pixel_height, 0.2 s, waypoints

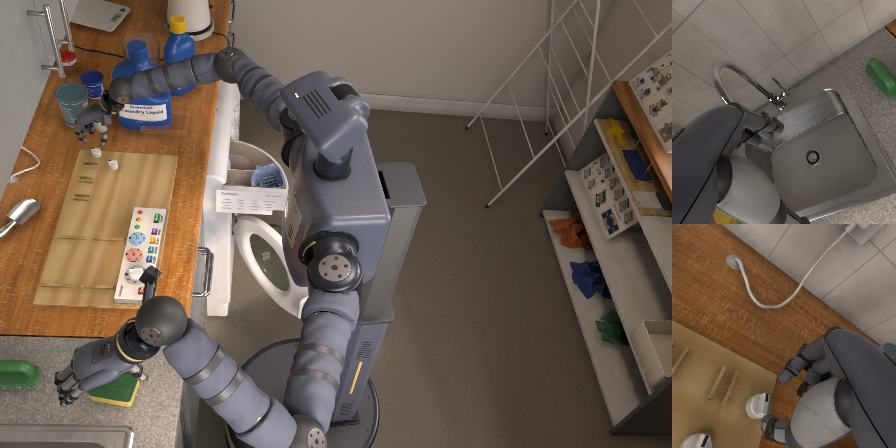R -538 1365 1406, 0 100 0, -100 0 7, 20, tips 15 22 124, 15 72 126, 6 43 74, -10 40 66, -21 39 59. L -253 1028 496, 0 100 0, 99 0 17, 96, tips 15 12 123, 21 -106 124, 4 -106 125, -13 -107 122, -28 -104 102. Base. Camera 1431, 10 76 65, 99 -13 0

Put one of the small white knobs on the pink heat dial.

R093141060500510500501t500500501i500499500m500500499r500500500l500500500 L104379402 B500500500
